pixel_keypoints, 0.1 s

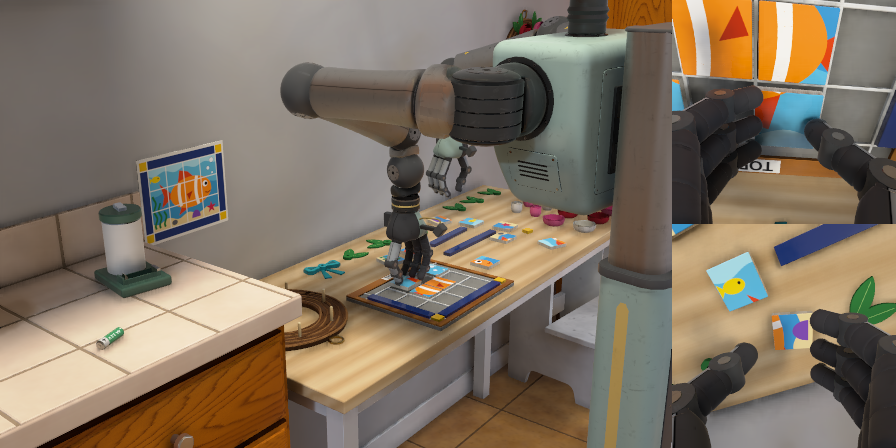R 304 -97 2110, 1 95 32, -84 18 -50, 39, tips 0 -29 145, 23 27 146, 0 27 146, -23 27 146. L 151 108 1714, 3 95 32, -65 26 -71, 31, tips 0 25 144, 23 -24 146, 0 -24 146, -23 -24 146. Base. Camera 1410, -3 -95 -32

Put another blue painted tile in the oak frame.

R614378500622441501603447499t500499501i500501500m500501500r500501500 L568499501563582504573574498t500490497i500504499m500505499r500505499 B500500500
